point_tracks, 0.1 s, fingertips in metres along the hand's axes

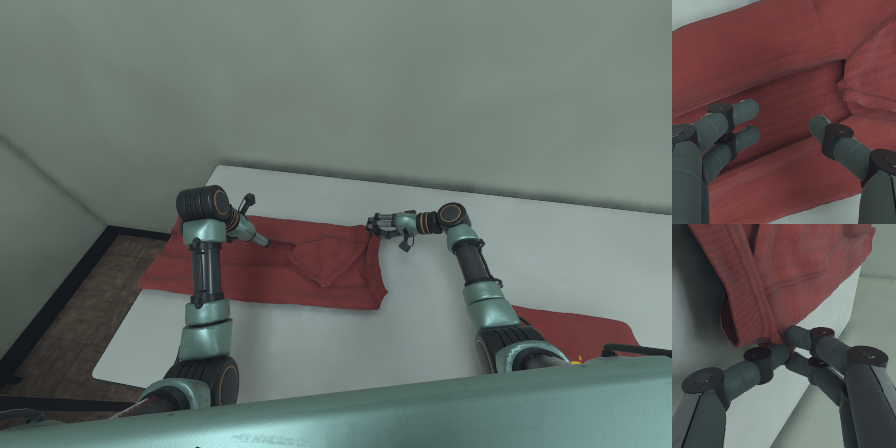R 106 15 799, -80 10 58, -54 -54 -65, 0, tips 0 -4 141, 12 8 145, -12 7 144. L -216 42 723, 15 33 93, 88 39 -28, 39, tips 0 28 146, 12 -28 147, -12 -27 146. Base. Head -6 54. Camera 710, 0 -58 -81
0: (408.7, 224.0, 0.728)
1: (371.7, 229.7, 0.805)
2: (368.7, 226.2, 0.792)
3 thumb: (0.000, -0.004, 0.141)
4 index: (0.012, 0.008, 0.145)
5 middle: (-0.012, 0.007, 0.144)
10: (233.4, 223.8, 0.611)
11: (264.2, 242.8, 0.714)
12: (247.1, 234.0, 0.731)
13 thumb: (0.000, 0.028, 0.146)
14 index: (0.012, -0.028, 0.147)
15 middle: (-0.012, -0.027, 0.146)
base: (0.000, 0.000, 0.000)
head: (-0.099, 0.950)

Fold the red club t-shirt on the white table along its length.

0: (405.3, 223.0, 0.729)
1: (368.7, 228.5, 0.807)
2: (365.7, 224.9, 0.794)
3 thumb: (0.000, 0.017, 0.128)
4 index: (0.012, -0.010, 0.135)
5 middle: (-0.012, -0.010, 0.135)
10: (233.3, 223.8, 0.610)
11: (264.1, 242.8, 0.714)
12: (247.1, 234.0, 0.730)
base: (-0.006, -0.014, 0.012)
